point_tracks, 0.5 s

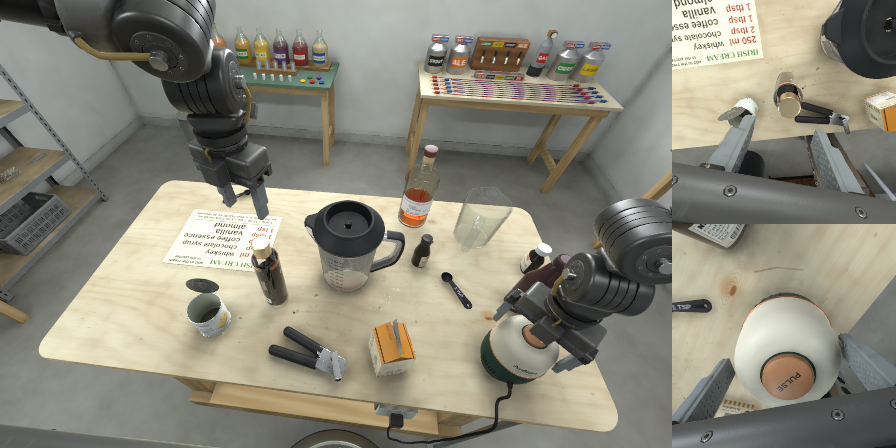R 365 219 553, 0 66 75, 61 59 -52, 110. L -157 -33 506, 0 67 75, 89 33 -30, 60. Base. Head 5 49. Camera 693, 0 -66 -75
0: (564.5, 310.5, 0.463)
1: (496.2, 312.4, 0.587)
2: (561.6, 367.1, 0.520)
10: (225.2, 144.3, 0.417)
11: (263.7, 211.4, 0.494)
12: (227.0, 197.2, 0.518)
base: (0.000, 0.000, 0.000)
head: (0.086, 0.849)

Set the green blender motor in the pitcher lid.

0: (564.5, 310.5, 0.463)
1: (500.0, 315.7, 0.582)
2: (557.0, 363.2, 0.523)
10: (225.3, 144.3, 0.417)
11: (263.8, 211.4, 0.494)
12: (227.1, 197.1, 0.518)
